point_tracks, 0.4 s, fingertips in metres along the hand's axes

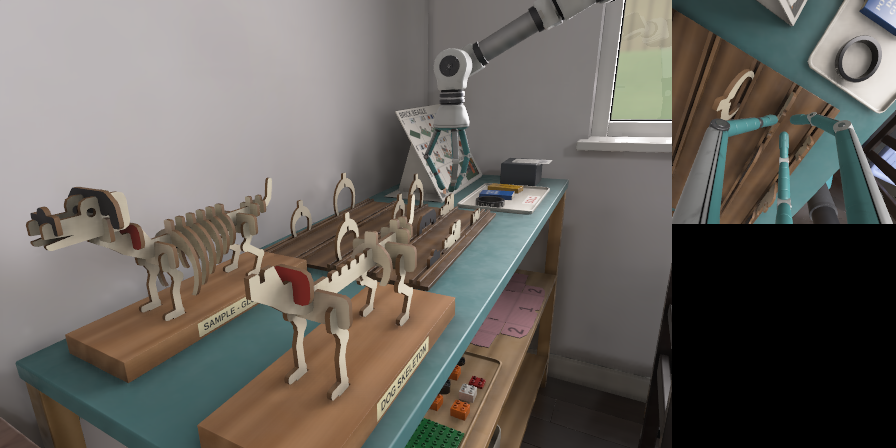R 291 -97 1152, 5 96 28, 85 11 -51, 22, tips 0 -18 199, 15 9 200, -15 9 200. Base. Camera 342, -5 -96 -29
0: (449.9, 137.7, 1.118)
1: (440.5, 184.5, 1.162)
2: (456.8, 185.6, 1.141)
3 thumb: (0.000, -0.018, 0.199)
4 index: (0.015, 0.009, 0.200)
5 middle: (-0.015, 0.009, 0.200)
base: (0.000, 0.000, 0.000)

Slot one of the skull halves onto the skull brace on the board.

0: (450.6, 140.2, 1.127)
1: (441.4, 186.4, 1.173)
2: (457.6, 187.6, 1.151)
